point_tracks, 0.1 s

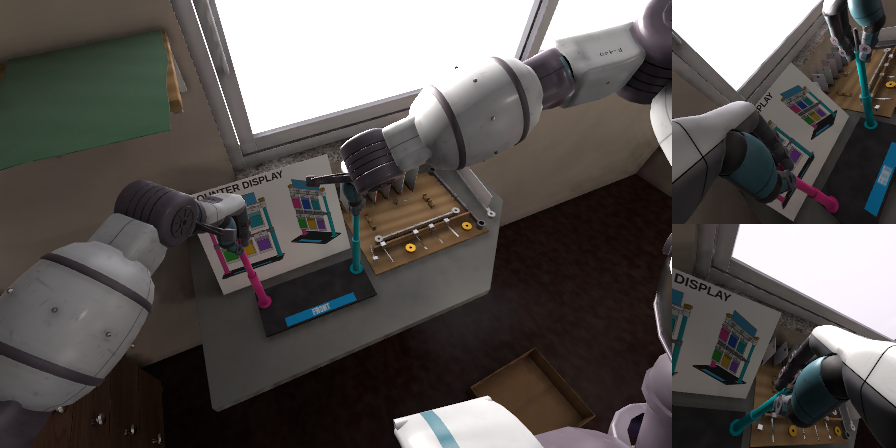R 44 -45 783, 5 64 77, -1 -77 64, 5, tips 21 45 152, 30 71 154, 6 69 154. L -209 41 730, 4 64 76, -16 76 -63, 2, tips 24 -44 153, 29 -64 153, 6 -69 154. Base. Camera 865, -5 -64 -77
0: (353.7, 163.8, 0.692)
1: (354.3, 207.7, 0.775)
2: (353.8, 199.9, 0.791)
3: (0.021, 0.045, 0.152)
4: (0.030, 0.071, 0.154)
5: (0.006, 0.069, 0.154)
10: (221.7, 203.7, 0.638)
11: (236.6, 245.8, 0.723)
12: (240.2, 237.7, 0.737)
13: (0.024, -0.044, 0.153)
14: (0.029, -0.064, 0.153)
15: (0.006, -0.069, 0.154)
base: (0.000, 0.000, 0.000)

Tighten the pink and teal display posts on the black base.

0: (352.5, 163.6, 0.692)
1: (352.2, 206.6, 0.778)
2: (354.7, 200.5, 0.790)
3: (0.023, 0.059, 0.148)
4: (0.029, 0.062, 0.151)
5: (0.006, 0.065, 0.152)
10: (219.1, 203.8, 0.638)
11: (233.7, 245.0, 0.725)
12: (239.7, 238.4, 0.735)
13: (0.022, -0.058, 0.148)
14: (0.029, -0.060, 0.151)
15: (0.007, -0.063, 0.151)
